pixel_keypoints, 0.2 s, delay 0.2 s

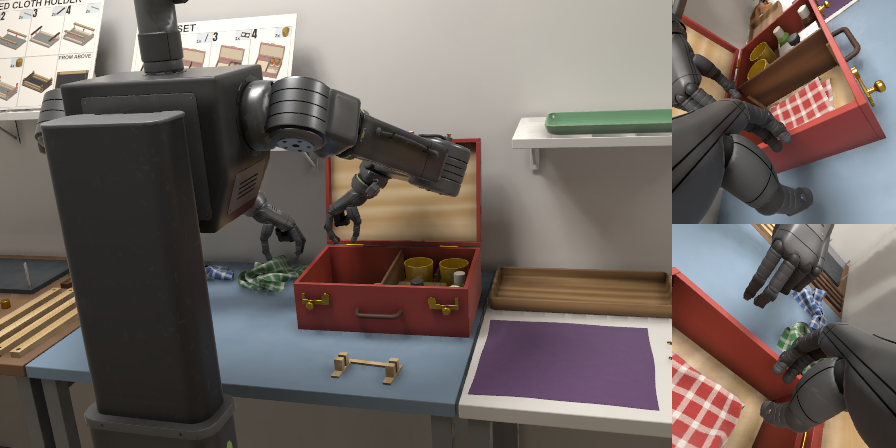R 20 32 1665, 8 95 29, -96 -1 29, 27, tips 13 20 104, 20 59 105, 5 59 105, -9 34 55, -18 32 50. L -116 67 1624, 7 95 30, -100 8 -3, 46, tips 13 -10 104, 20 -68 105, 5 -68 105, -8 -34 56, -18 -33 50. Base. Camera 1468, -8 -95 -29

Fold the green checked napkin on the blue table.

R503443500520520500497520501t500500500i500500500m500500499r500500500l501500500 L431481553421560546451551558t500500500i500500500m500500500r500500501l500500500 B500500500
